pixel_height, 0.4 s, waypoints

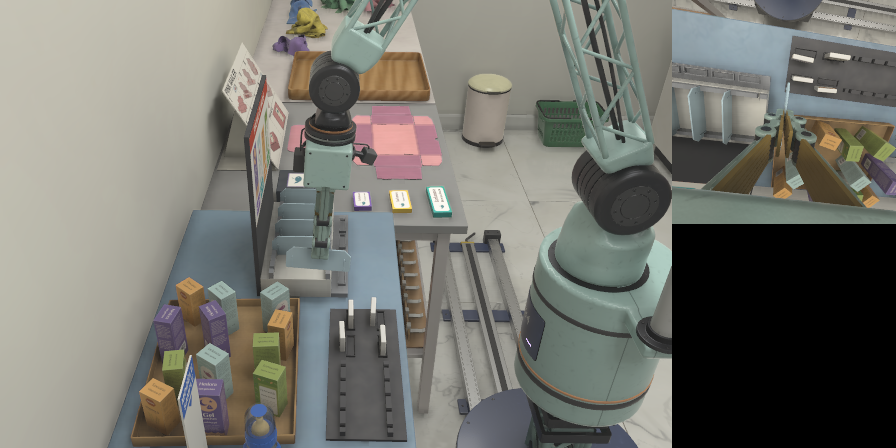R -27 757 1026, -8 100 -3, -2 -3 -100, 1. Camera 914, 0 56 83, 100 0 0

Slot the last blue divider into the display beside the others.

R300237136503500503499
